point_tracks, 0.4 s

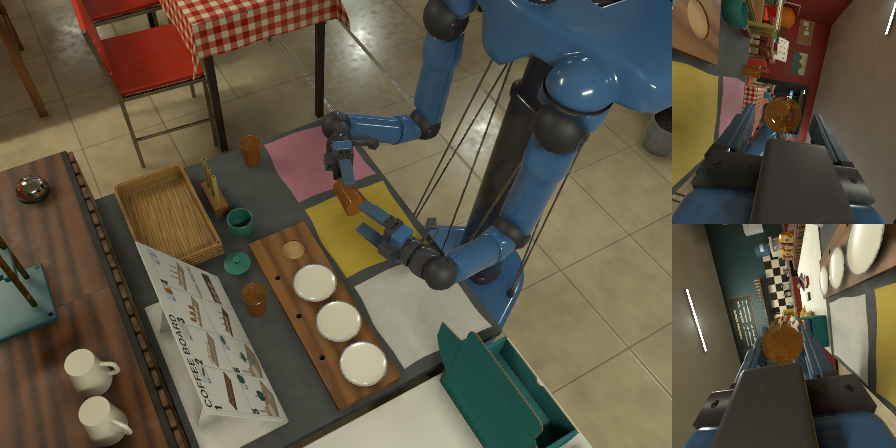R 30 -85 1466, 14 80 -58, -3 59 81, 52. L 68 -14 1416, -74 -56 38, 3 -59 -80, 78. Base. Camera 2130, 3 -59 -81
0: (339.9, 152.7, 1.536)
1: (347.9, 179.0, 1.438)
2: (346.5, 197.6, 1.495)
10: (403.2, 246.0, 1.370)
11: (365.0, 204.4, 1.376)
12: (362.1, 229.2, 1.455)
base: (0.000, 0.000, 0.000)

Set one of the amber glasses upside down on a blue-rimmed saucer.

0: (338.1, 152.0, 1.532)
1: (346.1, 180.7, 1.439)
2: (344.4, 197.2, 1.494)
10: (404.4, 246.3, 1.369)
11: (366.2, 204.6, 1.375)
12: (363.2, 229.5, 1.454)
